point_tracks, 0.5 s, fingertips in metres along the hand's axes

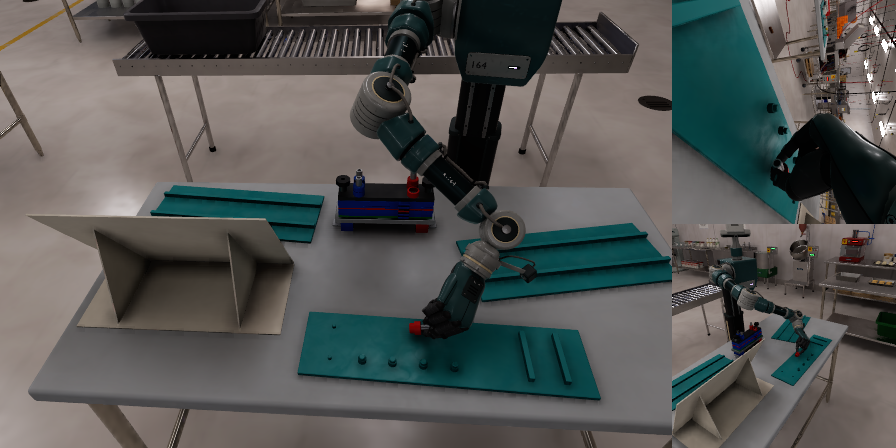R 174 193 856, -58 54 61, -16 65 -74, 2, tips 15 33 124, 16 56 125, 7 43 67, -9 40 59, -21 40 54. Base. Camera 751, -4 -75 -66
0: (477.6, 298.0, 0.783)
1: (428.1, 321.6, 0.864)
2: (428.0, 331.1, 0.848)
3 thumb: (0.015, 0.033, 0.124)
4 index: (0.016, 0.056, 0.125)
5 middle: (0.007, 0.043, 0.067)
6 ring: (-0.009, 0.040, 0.059)
7 little: (-0.021, 0.040, 0.054)
base: (0.000, 0.000, 0.000)

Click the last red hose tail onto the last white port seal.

0: (453.2, 282.3, 0.768)
1: (427.1, 317.7, 0.856)
2: (427.0, 326.6, 0.842)
3 thumb: (0.017, 0.052, 0.117)
4 index: (0.019, 0.038, 0.117)
5 middle: (0.007, 0.045, 0.063)
6 ring: (-0.010, 0.041, 0.057)
7 little: (-0.021, 0.041, 0.052)
